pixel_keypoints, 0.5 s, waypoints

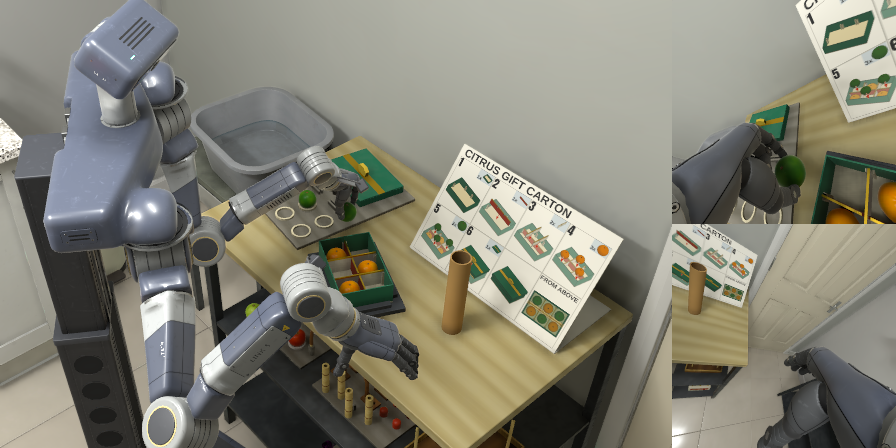R 63 238 1405, -1 76 65, 99 -9 12, 96, tips 15 -12 123, 21 106 124, 4 106 125, -13 107 122, -28 104 102. L 27 -39 2052, 1 73 68, -49 60 -64, 24, tips 15 -19 124, 16 -73 126, 6 -45 63, -10 -42 56, -22 -41 51. Base. Camera 2335, 0 -76 -65

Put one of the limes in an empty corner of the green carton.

R539637500502716500570705500 L524450487521512490526501485t503484496i501516497m500500500r500500500l500500500 B500500500
